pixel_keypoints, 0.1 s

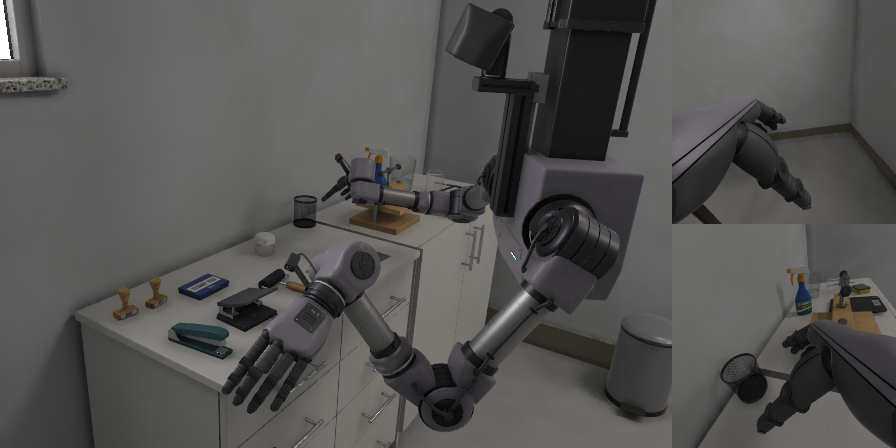R -8 -98 1825, -67 50 55, 49 -26 83, 96, tips 15 -12 123, 26 106 124, 5 106 125, -16 107 122, -40 102 103. L -120 220 786, -55 82 15, 23 -3 97, 96, tips 15 12 123, 26 -105 124, 5 -106 125, -16 -106 122, -40 -102 103. Base. Camera 651, 5 -94 -33

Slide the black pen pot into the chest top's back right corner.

R523421494490456494507445494t500500499i500500500m500500500r500500500l499500500 L461628500430711500399747500 B500500500
